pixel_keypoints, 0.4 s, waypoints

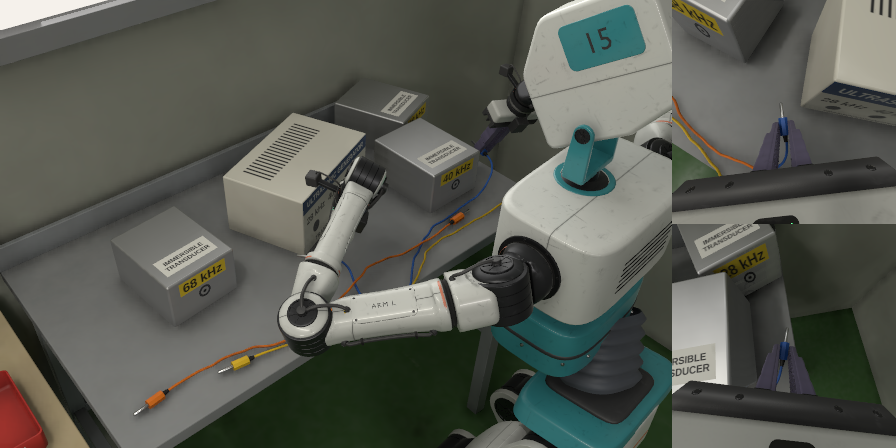R 367 -193 1787, -31 47 83, 90 -13 41, 16. L -32 63 1490, -33 57 75, 16 -75 64, 15. Base. Camera 1919, 0 -77 -64

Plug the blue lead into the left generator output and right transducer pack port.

R660328517631376512636373510 L517483513501522513498533520 B500500500
